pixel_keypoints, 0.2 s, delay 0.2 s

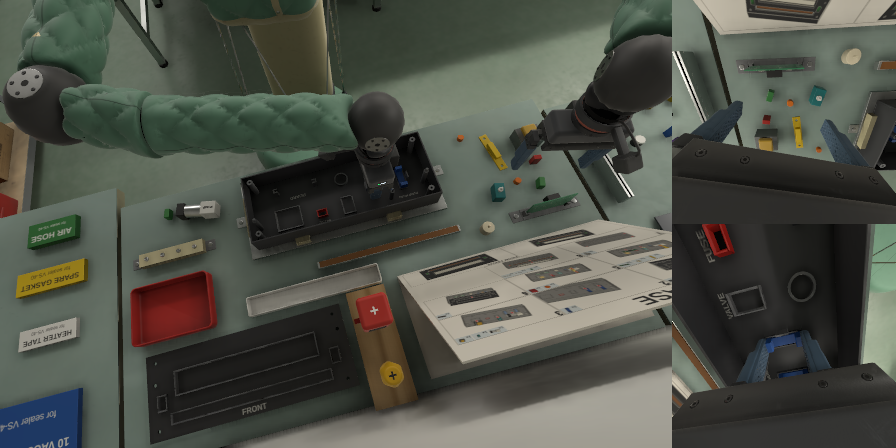R 77 -87 706, 7 34 94, -24 -91 35, 45. L 395 -115 606, 8 34 94, -100 1 9, 110. Camera 665, -8 -34 -94

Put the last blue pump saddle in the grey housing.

R536393500540462497530416503 L754344500
